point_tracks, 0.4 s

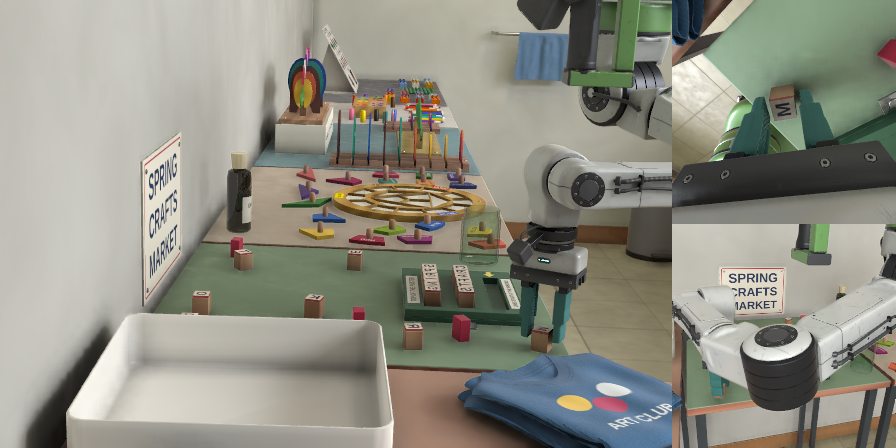R 293 149 1456, -3 97 24, -88 -14 46, 35. Base. Camera 508, 3 -97 -24
0: (549.4, 246.6, 1.427)
1: (561.1, 332.3, 1.443)
2: (523.7, 324.9, 1.468)
base: (0.000, 0.000, 0.000)

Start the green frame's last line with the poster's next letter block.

0: (549.7, 247.4, 1.429)
1: (549.2, 330.8, 1.452)
2: (535.6, 328.0, 1.461)
